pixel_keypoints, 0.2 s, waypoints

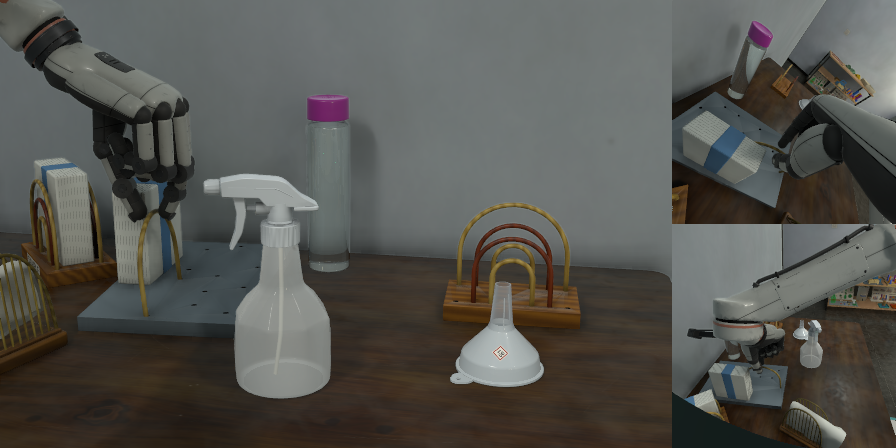R -213 -24 1075, 7 96 26, 99 -3 -16, 3, tips 21 49 177, 22 84 178, 9 62 105, -14 57 94, -30 56 84. Camera 400, -1 -96 -27

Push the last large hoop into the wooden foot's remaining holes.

R302313501305469500327467499t500500500i500500501m500500500r500500499l500500500
